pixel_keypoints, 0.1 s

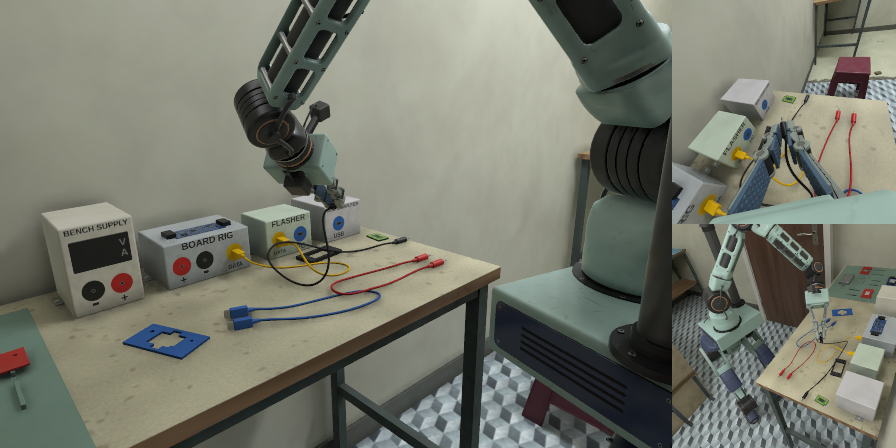R -6 -47 857, 31 35 89, 94 6 -35, 11. Camera 340, -4 -96 -28

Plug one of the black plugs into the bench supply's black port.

R450418454466463461477463468
